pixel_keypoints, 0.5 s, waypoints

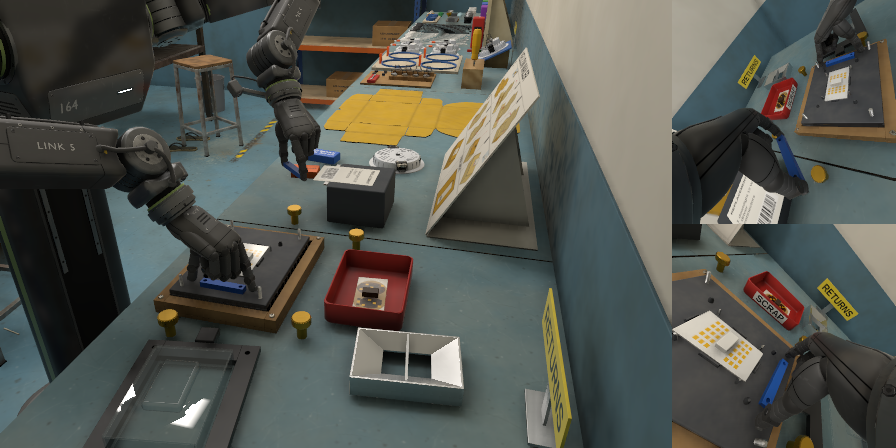R -162 80 755, 0 88 47, 96 13 -25, 57, tips 12 -8 104, 13 86 105, 6 36 62, -9 34 55, -18 33 49. L -75 -100 941, 1 88 47, -50 -41 76, 43, tips 12 -1 104, 12 -76 105, 6 -38 53, -8 -36 47, -18 -35 43. Base. Camera 473, -1 -88 -47

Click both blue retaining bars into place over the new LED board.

R377472503366579501407590505t500508501i500495501m500500500r500500500l500499501 L454315500451409494463422506t500483500i502517500m500500501r500500500l500500500 B500500500
